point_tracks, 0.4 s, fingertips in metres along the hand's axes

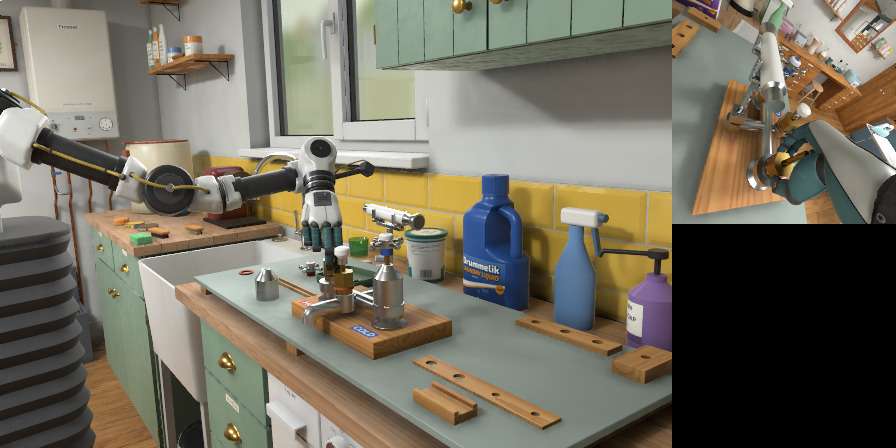R -7 72 1124, 4 98 18, 8 18 -98, 30, tips 15 24 124, 23 69 125, 6 70 125, -10 41 64, -21 39 58. Base. Camera 416, -4 -98 -18
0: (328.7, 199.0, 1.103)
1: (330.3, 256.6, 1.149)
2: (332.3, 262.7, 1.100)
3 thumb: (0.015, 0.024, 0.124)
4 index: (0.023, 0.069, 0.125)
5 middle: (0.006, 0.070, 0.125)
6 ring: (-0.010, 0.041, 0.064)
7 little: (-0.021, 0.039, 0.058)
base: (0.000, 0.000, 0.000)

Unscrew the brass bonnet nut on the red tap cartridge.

0: (328.3, 198.8, 1.101)
1: (327.4, 257.8, 1.137)
2: (335.1, 261.2, 1.107)
3 thumb: (0.018, 0.054, 0.114)
4 index: (0.022, 0.055, 0.121)
5 middle: (0.006, 0.056, 0.119)
6 ring: (-0.010, 0.041, 0.060)
7 little: (-0.020, 0.039, 0.055)
